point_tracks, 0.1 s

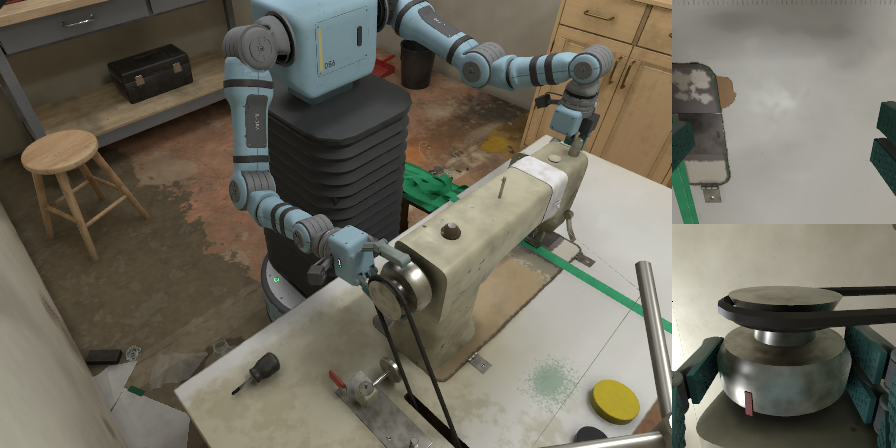R 100 90 696, 61 32 -73, 18 84 52, 84. L 498 -138 1060, 3 73 68, 76 -46 46, 120. Camera 1509, -3 -73 -68
0: (351.0, 254.5, 0.783)
1: (398.6, 255.8, 0.669)
2: (406.0, 309.9, 0.723)
10: (572.0, 114.7, 0.978)
11: (571.3, 149.7, 1.093)
12: (538.0, 174.6, 1.028)

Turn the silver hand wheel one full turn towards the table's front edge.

0: (353.6, 261.4, 0.789)
1: (397.3, 259.5, 0.676)
2: (409.1, 308.2, 0.715)
10: (571.7, 114.8, 0.977)
11: (571.1, 149.7, 1.092)
12: (537.7, 174.8, 1.027)
